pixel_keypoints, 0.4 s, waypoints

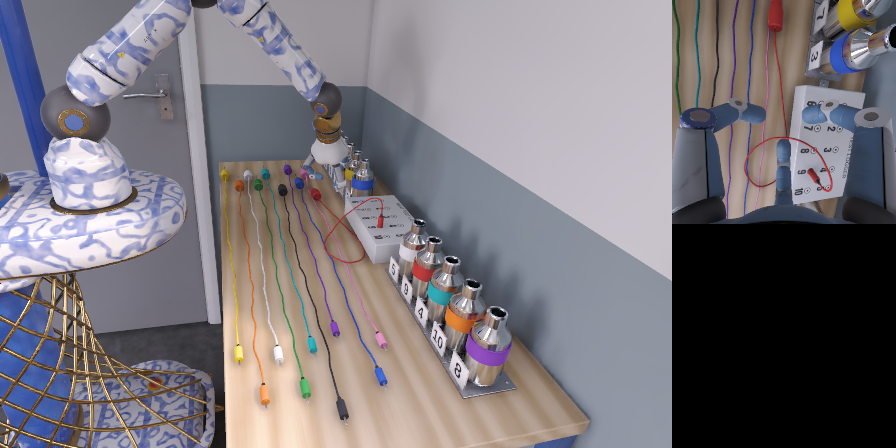R -10 -118 1128, 5 61 79, 99 7 -11, 44, tips 0 -30 133, 26 15 133, -26 15 132. Base. Camera 559, 6 -88 -47

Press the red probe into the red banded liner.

R489377549477417551497431545t500500500i499500500m500500500 B500500500
